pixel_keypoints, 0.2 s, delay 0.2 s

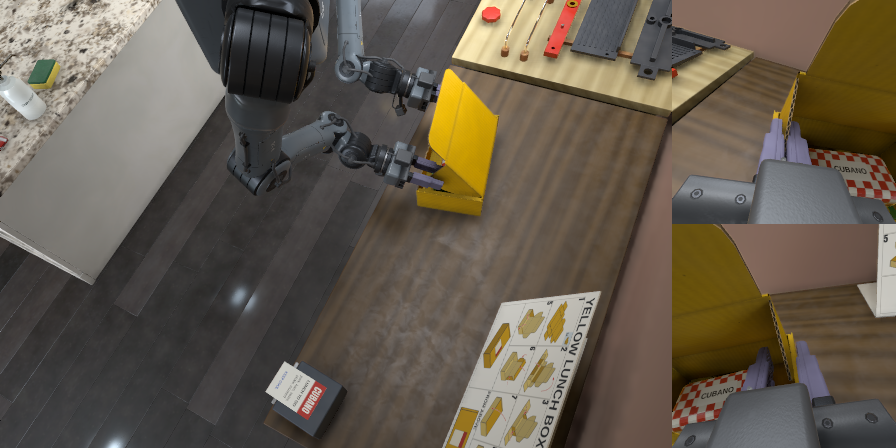R 243 -110 1234, 95 31 -2, -30 88 -37, 28. L 311 -314 1325, 96 29 -2, -28 87 -40, 6. Base. Camera 2015, -17 -45 -88

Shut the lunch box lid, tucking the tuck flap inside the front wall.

R532409493584404497580445486 L576294501620319502622310499 B500500500
